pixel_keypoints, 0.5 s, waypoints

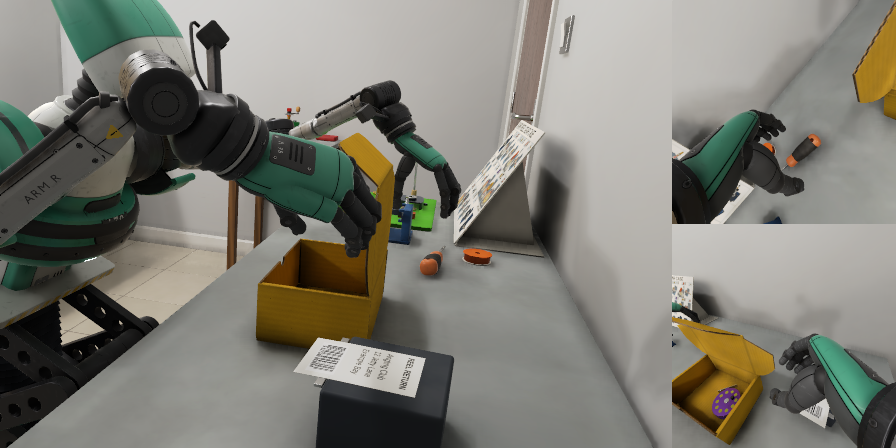R -12 -1 572, 9 58 81, 100 -3 -9, 39, tips 15 20 124, 21 75 125, 4 74 125, -13 75 122, -27 77 109. L 159 -33 1042, -5 96 26, -88 -17 45, 80, tips 15 0 124, 21 -95 126, 4 -95 125, -12 -95 121, -28 -96 107. Base. Camera 344, 8 -96 -26

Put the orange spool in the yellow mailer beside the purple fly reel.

R473375500457498500518496500t500500500i500499500m500500500r500500500l500500500 L640394547610479544656491546t500500500i500502500m500501500r500501500l501503501 B500500500
